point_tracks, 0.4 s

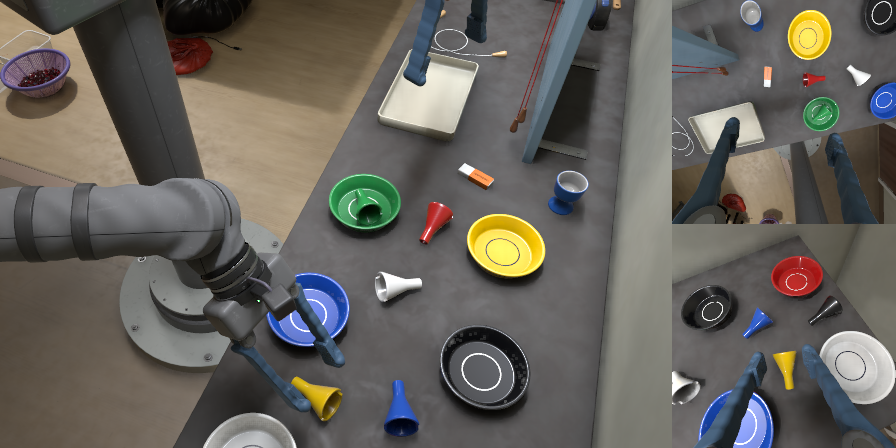R -27 187 675, 49 77 40, -59 64 -50, 53. L 156 -241 777, 0 61 79, -71 56 -43, 124. Camera 727, 0 -61 -79
0: (259.2, 305.9, 0.626)
1: (330.5, 353.2, 0.693)
2: (293.9, 399.5, 0.656)
10: (461.0, -31.4, 0.682)
11: (412.8, 74.5, 0.746)
12: (476.1, 30.9, 0.808)

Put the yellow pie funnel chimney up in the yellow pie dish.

0: (265.5, 317.4, 0.640)
1: (335.3, 362.6, 0.706)
2: (299.6, 408.5, 0.670)
10: (461.1, -31.3, 0.682)
11: (412.8, 74.5, 0.746)
12: (476.2, 30.9, 0.808)
